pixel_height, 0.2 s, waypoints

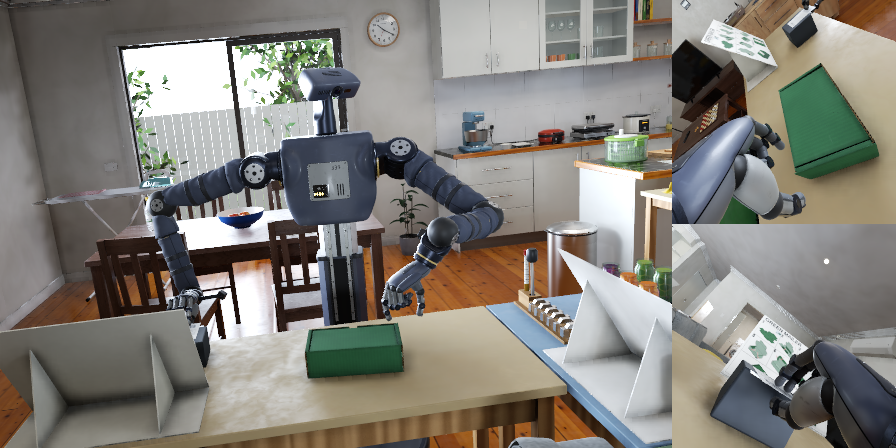R -481 583 1491, 10 53 -84, 6 -85 -52, 13, tips 16 32 124, 21 60 125, 4 60 125, -12 55 122, -28 60 109. L 120 517 1276, 0 100 0, 99 0 15, 41, tips 15 -8 124, 15 -85 125, 6 -43 74, -10 -40 66, -21 -39 60. Base. Camera 659, -2 21 98, 100 9 0

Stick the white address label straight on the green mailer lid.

R187324076500500500493t499504500i500495500m500496500r500499499l500495500 L403312142500500500499t500500500i500500500m500500500l500500500 B500500500
